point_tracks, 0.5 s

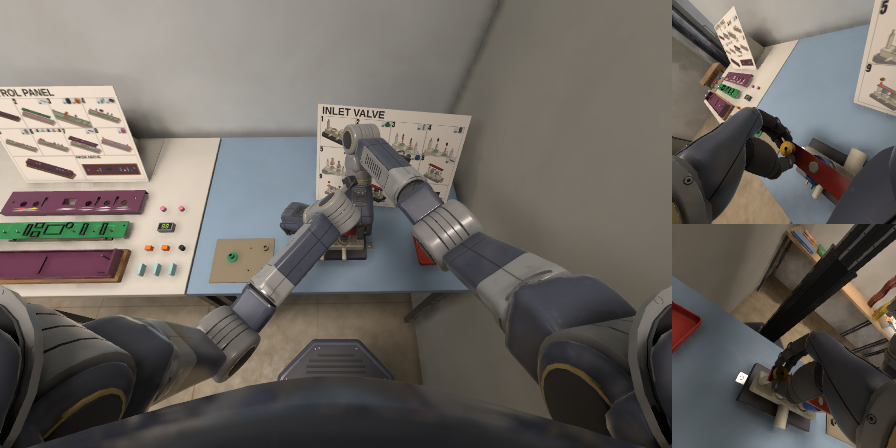R 70 8 774, 0 48 88, -1 88 -48, 16, tips 16 30 124, 24 61 126, 6 62 125, -10 43 56, -22 42 51. L -86 11 772, 0 47 88, 86 45 -24, 16, tips 14 -31 124, 24 -63 125, 6 -62 125, -10 -43 56, -22 -42 51. Base. Head 0 62. Camera 817, 0 -47 -88
0: (365.0, 201.9, 0.669)
1: (360.7, 220.2, 0.783)
2: (361.1, 232.0, 0.766)
3: (0.016, 0.030, 0.124)
4: (0.024, 0.061, 0.126)
5: (0.006, 0.062, 0.125)
6: (-0.010, 0.043, 0.056)
7: (-0.022, 0.042, 0.051)
10: (297.8, 203.7, 0.666)
11: (308.5, 230.3, 0.768)
12: (297.4, 224.2, 0.777)
13: (0.014, -0.031, 0.124)
14: (0.024, -0.063, 0.125)
15: (0.006, -0.062, 0.125)
16: (-0.010, -0.043, 0.056)
17: (-0.022, -0.042, 0.051)
base: (0.000, 0.000, 0.000)
head: (0.000, 1.081)

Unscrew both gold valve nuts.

0: (364.8, 202.0, 0.669)
1: (367.0, 220.0, 0.783)
2: (354.4, 232.0, 0.766)
3: (0.016, 0.021, 0.124)
4: (0.024, 0.071, 0.125)
5: (0.006, 0.071, 0.125)
6: (-0.010, 0.042, 0.058)
7: (-0.021, 0.041, 0.051)
10: (297.9, 203.2, 0.667)
11: (305.1, 235.1, 0.761)
12: (301.0, 219.4, 0.784)
13: (0.014, -0.023, 0.124)
14: (0.024, -0.070, 0.125)
15: (0.006, -0.070, 0.125)
16: (-0.010, -0.040, 0.058)
17: (-0.021, -0.041, 0.051)
head: (-0.003, 1.080)
